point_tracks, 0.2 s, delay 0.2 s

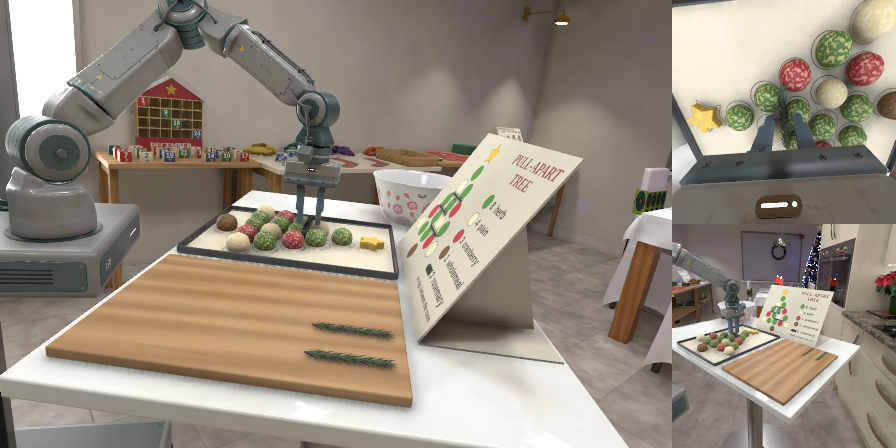R -57 -13 920, -10 96 27, -99 -12 5, 28. Base. Camera 303, 10 -95 -28
0: (312.8, 160.5, 0.888)
1: (319.1, 218.0, 0.919)
2: (297.0, 215.4, 0.921)
base: (0.000, 0.000, 0.000)

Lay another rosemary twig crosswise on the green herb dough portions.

0: (317.6, 149.8, 0.837)
1: (325.0, 210.8, 0.871)
2: (299.9, 208.5, 0.869)
